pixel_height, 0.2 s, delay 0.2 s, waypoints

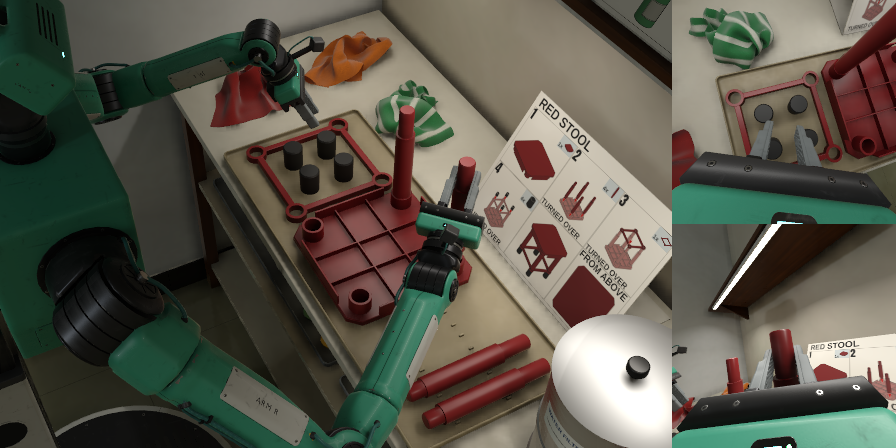R 226 1112 1171, 32 -41 86, 94 0 -35, 29. L -52 1228 1476, 46 89 1, 4 0 -100, 32. Base. Camera 1378, 0 73 69, 100 0 0

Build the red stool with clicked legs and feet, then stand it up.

R463188236499501501471 L311115150 B500500500
